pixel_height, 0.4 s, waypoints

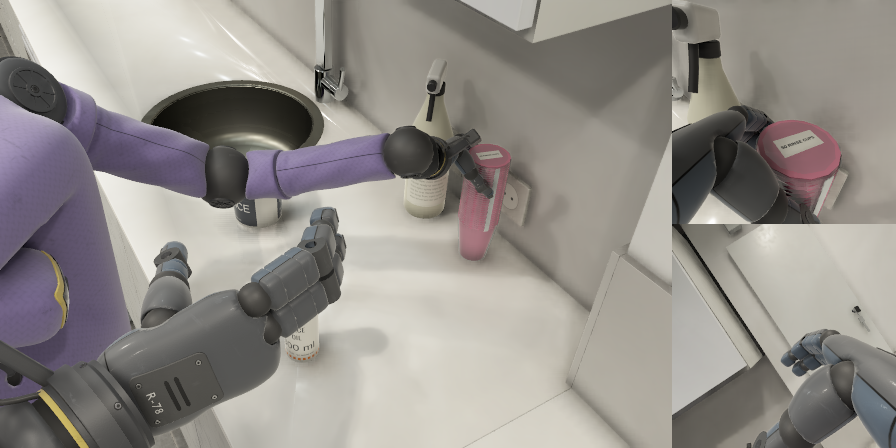R -54 276 305, 15 12 98, 96 -26 -12, 83, tips 17 -11 104, 26 92 107, 7 92 107. L 238 646 895, 71 70 1, 1 1 -100, 68, tips 17 2 106, 26 -81 107, 7 -81 107. Camera 819, 0 64 77, 100 0 0

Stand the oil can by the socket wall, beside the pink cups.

R246248544500500500500 L471170181500502500515t500509499i500488500m500489500
